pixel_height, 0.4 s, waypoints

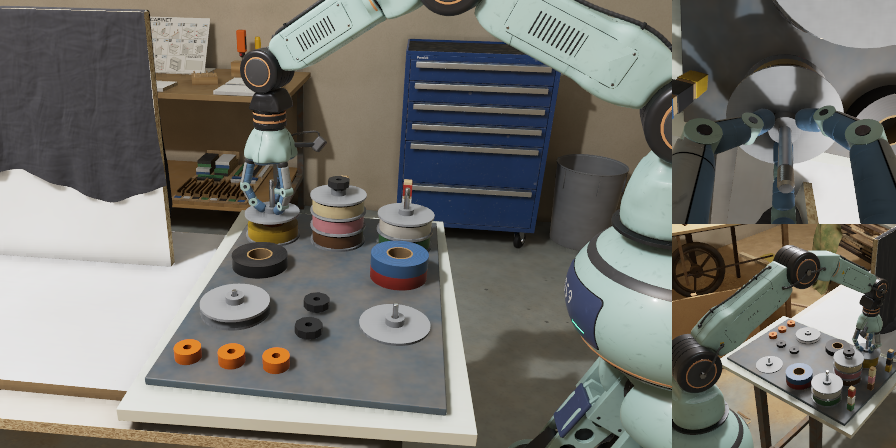R -113 425 1045, 1 100 0, -37 0 -93, 21, tips 0 -17 146, 16 10 146, -17 9 146. Base. Camera 554, 1 41 91, 100 -2 0

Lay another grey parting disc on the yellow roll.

R272210115500500500498t500499500i501501500m499500500
